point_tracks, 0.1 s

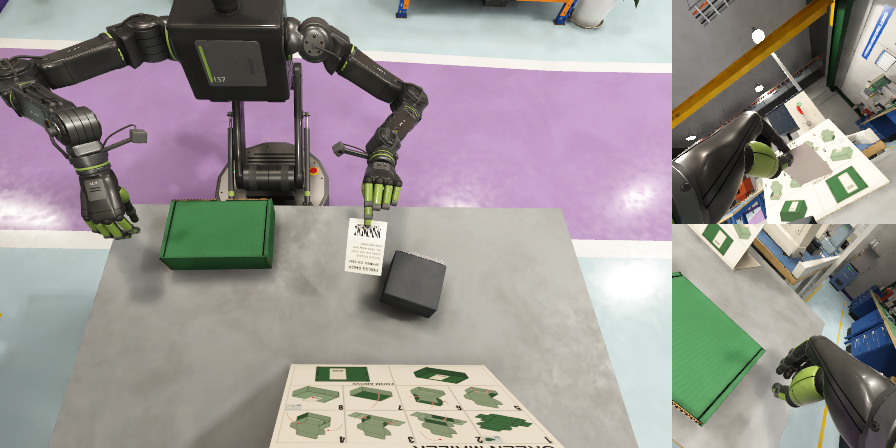R -444 0 809, 0 47 88, 20 87 -46, 13, tips 15 32 125, 21 60 126, 4 61 126, -12 61 122, -28 63 110. L 65 -5 747, -13 99 -10, 4 11 99, 0, tips 15 -42 124, 17 -52 125, 6 -45 63, -10 -43 56, -22 -41 51. Base. Camera 1657, 2 -46 -89
0: (101.3, 193.4, 0.703)
1: (132.3, 216.4, 0.816)
2: (131.5, 229.5, 0.801)
3: (0.015, 0.032, 0.125)
4: (0.021, 0.060, 0.126)
5: (0.004, 0.061, 0.126)
6: (-0.012, 0.061, 0.122)
7: (-0.028, 0.063, 0.110)
10: (374.7, 163.1, 0.759)
11: (367.2, 221.2, 0.757)
12: (367.6, 220.1, 0.737)
13: (0.015, -0.042, 0.124)
14: (0.017, -0.052, 0.125)
15: (0.006, -0.045, 0.063)
16: (-0.010, -0.043, 0.056)
17: (-0.022, -0.041, 0.051)
base: (0.000, 0.000, 0.000)

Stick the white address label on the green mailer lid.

0: (100.6, 194.0, 0.703)
1: (131.5, 218.8, 0.815)
2: (130.8, 228.9, 0.803)
3: (0.015, 0.036, 0.124)
4: (0.021, 0.057, 0.125)
5: (0.004, 0.058, 0.125)
6: (-0.012, 0.059, 0.121)
7: (-0.027, 0.061, 0.110)
10: (345.3, 163.1, 0.756)
11: (340.8, 221.8, 0.751)
12: (340.9, 220.5, 0.732)
13: (0.016, -0.048, 0.121)
14: (0.018, -0.045, 0.122)
17: (-0.021, -0.041, 0.051)
